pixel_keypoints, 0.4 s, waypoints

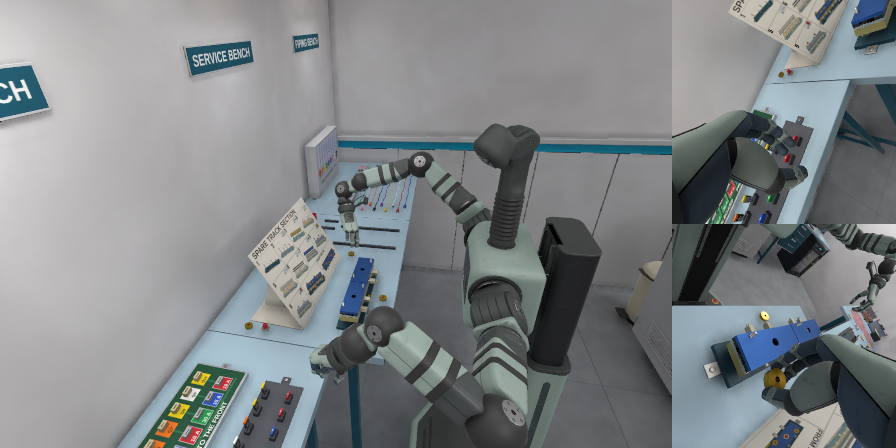R 66 71 1360, 6 87 48, 14 47 -87, 16, tips 13 24 104, 20 54 106, 4 51 105, -8 36 47. L -12 343 817, 6 88 48, 76 27 -59, 24, tips 13 -21 104, 19 -57 105, 5 -57 105, -8 -34 55. Base. Camera 842, -6 -88 -48

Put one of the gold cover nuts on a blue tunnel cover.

R513499409514542408516546417t503527489i498485495m500488494r500499501 L490667500502733498485716502t499501500i500500500m500500499r500500500 B501500500
